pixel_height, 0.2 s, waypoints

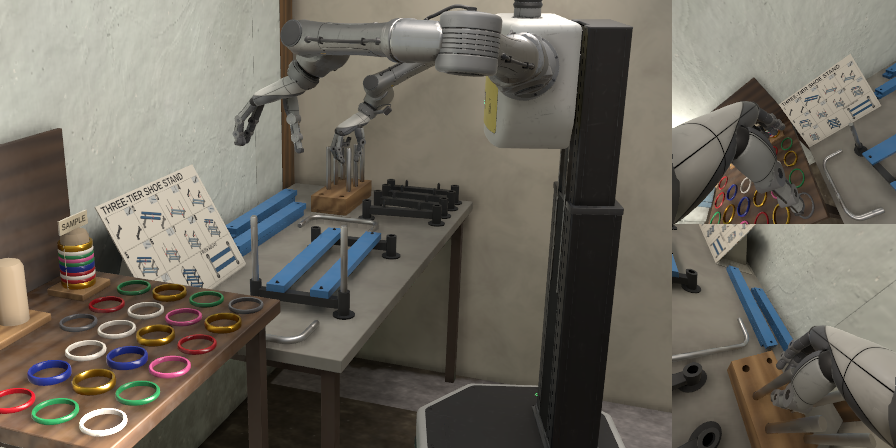R 43 643 2684, 0 100 -1, -96 0 -28, 32, tips 15 27 134, 26 75 135, 7 75 135, -11 44 71. L -128 375 1702, -6 100 2, 95 7 -31, 104, tips 9 10 133, 25 -112 135, 6 -113 135, -11 -113 131. Base. Camera 809, 0 31 95, 100 0 0

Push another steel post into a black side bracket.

R348166136500500500501t500500500m500500501r500500500 L271141434
